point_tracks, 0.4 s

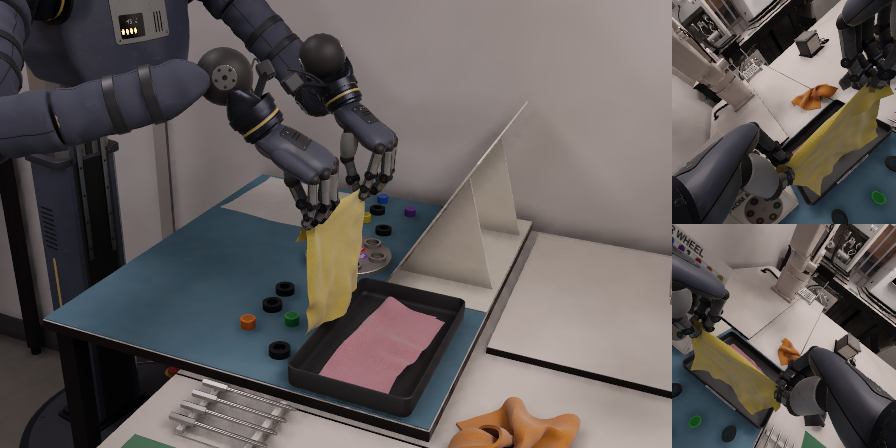R -33 -15 1047, 1 86 52, 97 12 -22, 0, tips 16 42 124, 21 56 125, 3 51 125, -13 48 121, -27 51 109. L 43 -52 1202, -6 93 36, -82 -25 51, 0, tips 15 -35 123, 20 -49 125, 4 -48 124, -13 -47 122, -28 -49 109. Base. Camera 670, 2 -91 -41
0: (308.0, 132.5, 0.985)
1: (303.9, 211.3, 1.050)
2: (317.8, 213.0, 1.045)
3: (0.016, 0.042, 0.124)
4: (0.021, 0.056, 0.125)
5: (0.003, 0.051, 0.125)
6: (-0.013, 0.048, 0.121)
7: (-0.027, 0.051, 0.109)
10: (368.1, 115.8, 1.158)
11: (357.1, 188.6, 1.207)
12: (367.7, 191.5, 1.197)
13: (0.015, -0.035, 0.123)
14: (0.020, -0.049, 0.125)
15: (0.004, -0.048, 0.124)
16: (-0.013, -0.047, 0.122)
17: (-0.028, -0.049, 0.109)
base: (0.000, 0.000, 0.000)

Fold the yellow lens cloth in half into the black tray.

0: (306.4, 131.1, 0.986)
1: (302.6, 210.0, 1.050)
2: (316.5, 211.7, 1.046)
3: (0.017, 0.052, 0.120)
4: (0.020, 0.052, 0.123)
5: (0.004, 0.048, 0.124)
7: (-0.027, 0.050, 0.109)
10: (366.8, 114.6, 1.159)
11: (356.1, 187.5, 1.208)
12: (366.7, 190.3, 1.197)
13: (0.016, -0.044, 0.120)
14: (0.020, -0.044, 0.123)
15: (0.005, -0.047, 0.123)
16: (-0.013, -0.048, 0.122)
base: (0.051, 0.000, 0.000)
